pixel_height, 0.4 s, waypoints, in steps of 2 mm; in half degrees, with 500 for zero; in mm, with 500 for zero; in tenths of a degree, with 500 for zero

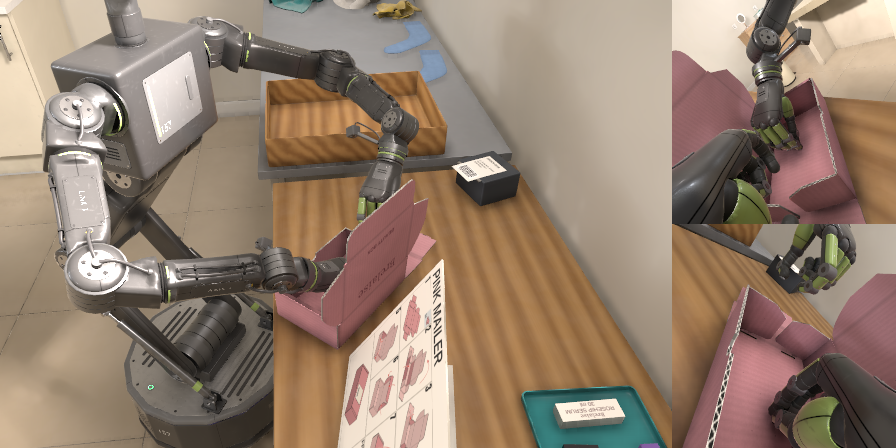R -14 843 815, 19 97 13, 80 -23 55, 0, tips 17 50 122, 23 54 126, 7 48 123, -13 51 122, -28 53 109. L 51 763 955, -8 98 -17, 38 18 90, 28, tips 16 -18 107, 16 -77 108, 6 -44 74, -10 -40 66, -21 -39 60. Base. Camera 1639, -2 62 78, 100 3 0

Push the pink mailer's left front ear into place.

R339298392499500502500t503532480i496478489m498492496r500500500l500501500 L402214428504498498501t499501500i500499500m499500500r500500500l500500500 B500500500
